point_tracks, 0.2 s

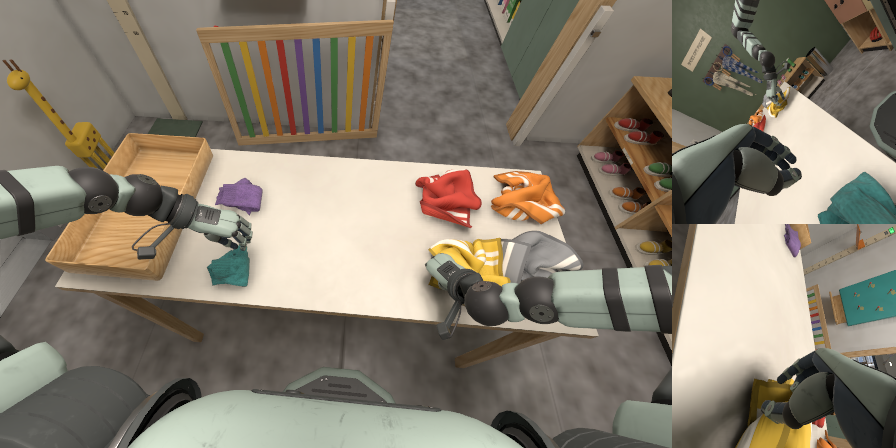R 235 122 691, 28 33 90, -52 -74 43, 16, tips 12 19 104, 13 59 106, 5 36 63, -8 34 56. L -206 44 634, 18 51 84, -98 8 16, 6, tips 13 -30 104, 18 -48 105, 3 -49 106, -11 -49 102. Base. Head 5 58. Camera 688, 0 -53 -85
0: (439.5, 265.8, 0.583)
1: (442.8, 282.7, 0.683)
2: (432.3, 269.8, 0.699)
3: (0.012, 0.019, 0.104)
4: (0.013, 0.059, 0.106)
5: (0.005, 0.036, 0.063)
6: (-0.008, 0.034, 0.056)
10: (206.7, 213.5, 0.533)
11: (231.6, 244.4, 0.636)
12: (242.9, 243.6, 0.632)
13: (0.013, -0.030, 0.104)
14: (0.018, -0.048, 0.105)
15: (0.003, -0.049, 0.106)
16: (-0.011, -0.049, 0.102)
base: (0.000, 0.000, 0.000)
head: (0.089, 1.014)

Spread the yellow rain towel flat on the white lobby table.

0: (440.0, 268.4, 0.590)
1: (442.6, 284.1, 0.692)
2: (432.5, 271.2, 0.707)
3: (0.013, 0.020, 0.105)
4: (0.013, 0.060, 0.106)
5: (0.005, 0.036, 0.062)
10: (206.8, 213.5, 0.533)
11: (231.6, 244.4, 0.636)
12: (243.1, 243.6, 0.632)
14: (0.018, -0.049, 0.105)
15: (0.003, -0.049, 0.105)
